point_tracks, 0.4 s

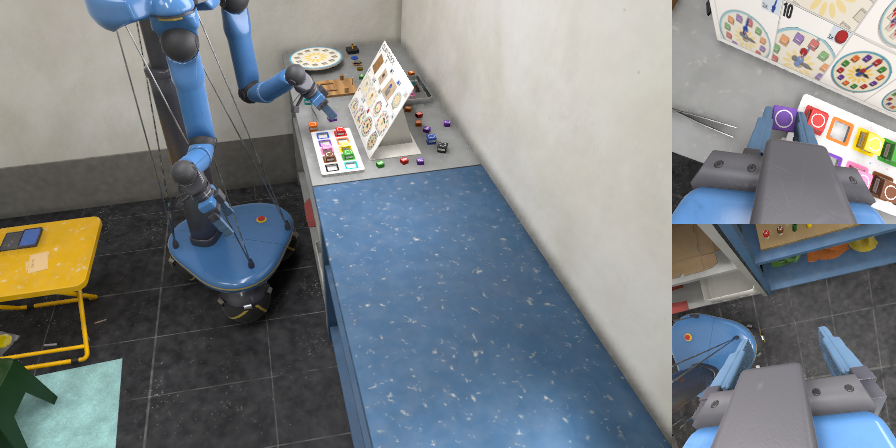R -343 -8 1785, 47 64 61, 14 62 -77, 94. L -21 -424 2147, 56 48 68, 39 57 -72, 32. Base. Camera 1884, -4 -77 -63
0: (204.3, 195.1, 1.713)
1: (227.4, 209.7, 1.829)
2: (227.1, 231.9, 1.741)
10: (311.3, 92.4, 2.065)
11: (332.2, 115.3, 2.128)
12: (327.1, 109.4, 2.166)
base: (0.000, 0.000, 0.000)

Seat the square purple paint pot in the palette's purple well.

0: (204.2, 195.1, 1.712)
1: (227.4, 209.6, 1.829)
2: (227.1, 231.9, 1.741)
10: (303.5, 104.3, 2.003)
11: (324.1, 127.3, 2.067)
12: (323.0, 124.7, 2.083)
